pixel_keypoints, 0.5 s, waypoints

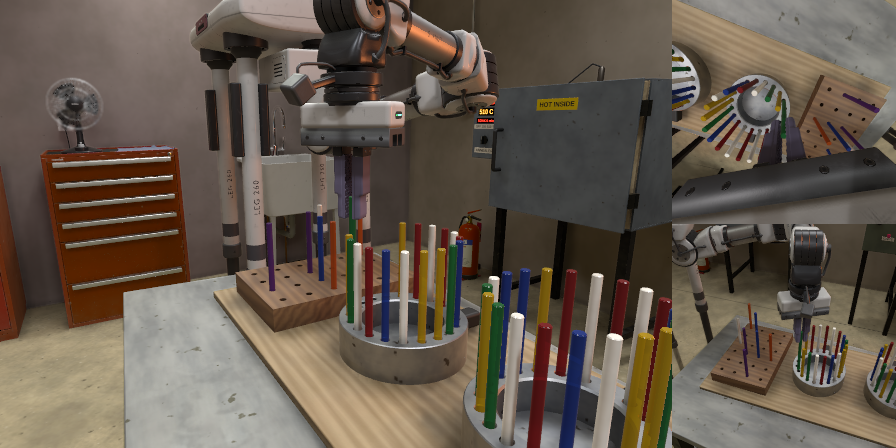R 19 -19 535, 1 97 23, -88 -10 47, 7. Base. Camera 289, -2 -97 -23

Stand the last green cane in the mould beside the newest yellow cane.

R516345510524499513509497506
